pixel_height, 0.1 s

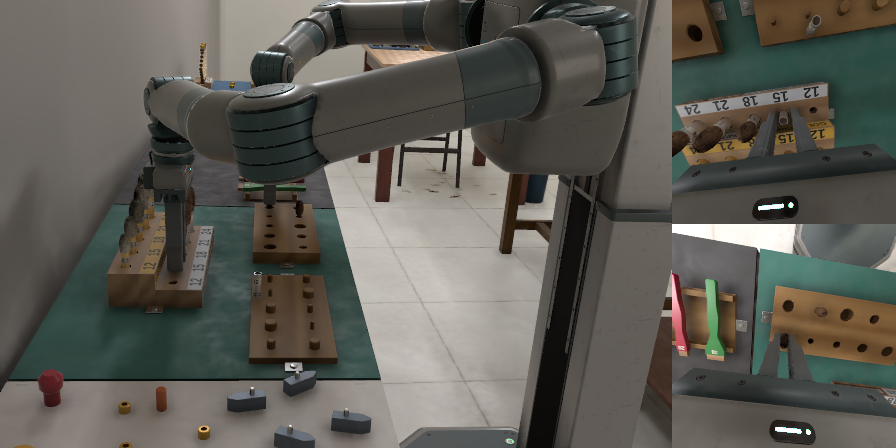R -112 476 1442, 0 100 0, 9 0 -100, 14. L -233 476 1096, 0 100 0, 9 0 -100, 27. Base. Camera 522, 2 34 94, 100 -5 0

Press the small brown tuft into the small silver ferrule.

R269187064500500500486 L175249062500500500500 B500500500
